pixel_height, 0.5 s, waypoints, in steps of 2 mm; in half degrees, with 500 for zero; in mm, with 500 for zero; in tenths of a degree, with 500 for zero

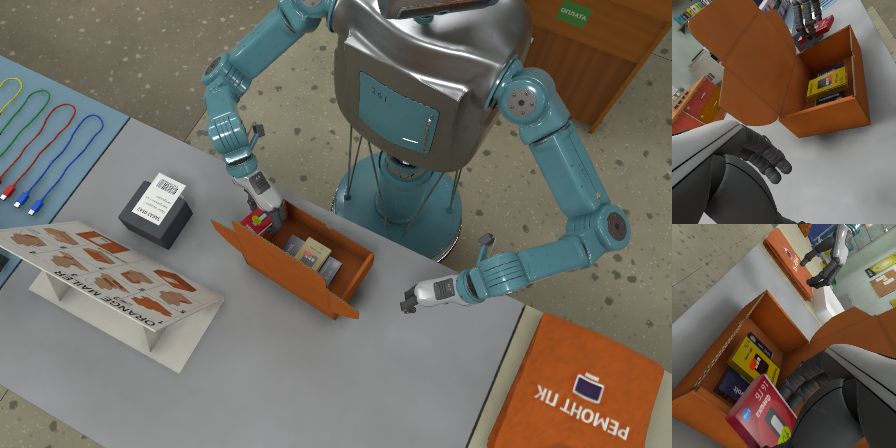R -171 1208 520, -15 97 -18, 70 -2 -71, 49, tips 15 12 124, 21 76 125, 4 76 125. L 178 1192 321, 1 100 0, 99 -1 12, 54, tips 15 -12 125, 21 -81 126, 4 -81 125. Base. Camera 2170, -1 92 38, 100 1 0

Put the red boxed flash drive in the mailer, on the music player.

R307249463501476503485t501519498i500488498m500492498 L428301489500500500499t500500500i500500500m500500500 B500500500
